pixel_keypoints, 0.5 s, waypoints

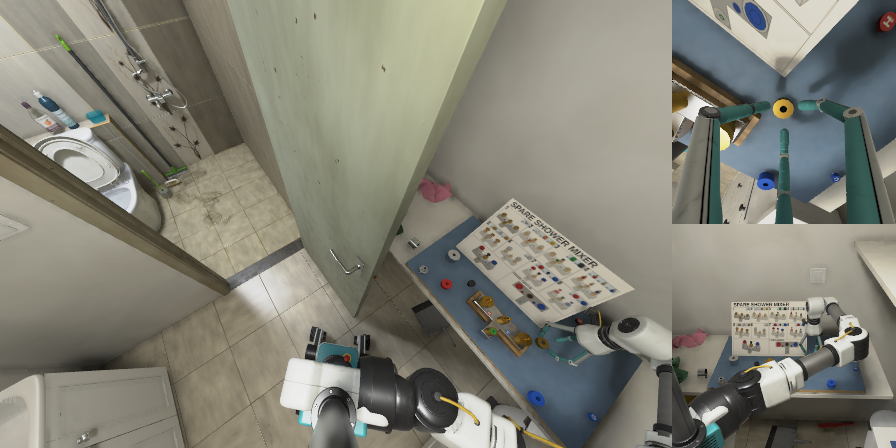R 773 426 807, 1 51 86, 66 64 -39, 49, tips 0 -30 199, 27 15 199, -26 16 199. Base. Camera 1831, -1 -51 -86

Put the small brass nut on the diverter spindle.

R735671534697665526714685533t500503500i497498500m502498500 B500500500
